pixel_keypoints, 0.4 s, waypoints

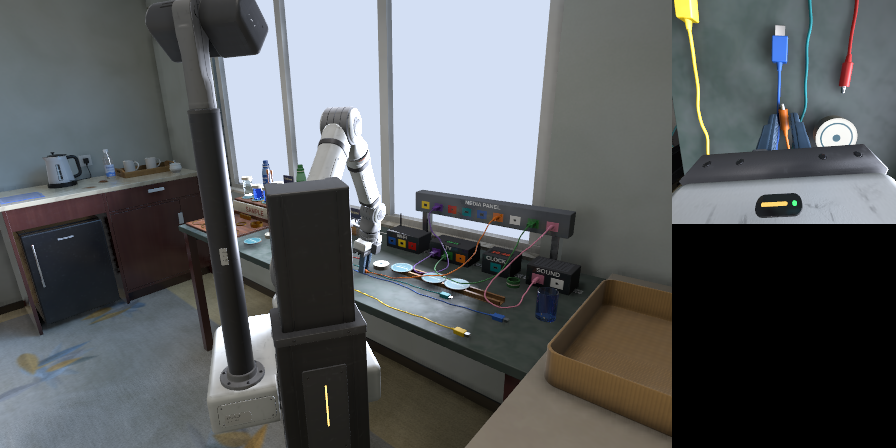R 100 158 1469, -11 90 42, 60 -27 75, 18. Base. Camera 615, -6 -95 -30

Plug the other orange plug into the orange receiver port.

R531520499525566504528563495 B500500500
